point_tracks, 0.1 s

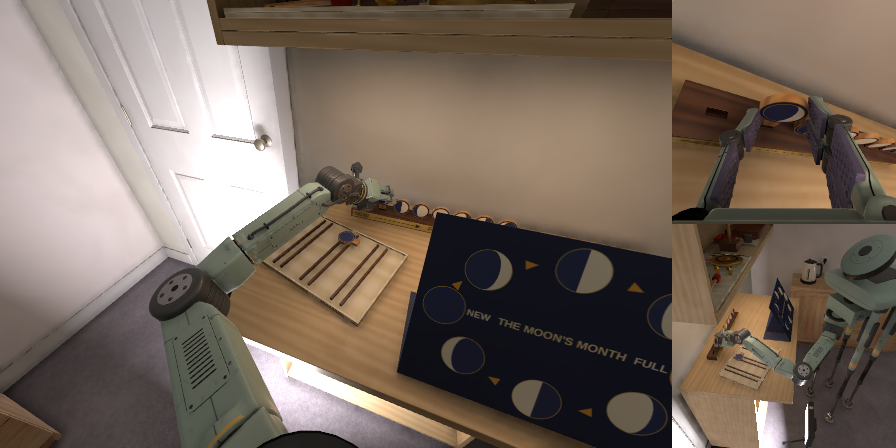R 141 -76 785, 59 5 81, 79 -23 -56, 48. Base. Camera 511, 0 -78 -63
0: (361.3, 192.3, 0.688)
1: (371.3, 201.2, 0.804)
2: (391.3, 194.9, 0.766)
base: (0.000, 0.000, 0.000)

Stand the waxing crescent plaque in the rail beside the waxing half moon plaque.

0: (361.2, 193.9, 0.691)
1: (372.5, 202.2, 0.804)
2: (389.7, 196.8, 0.771)
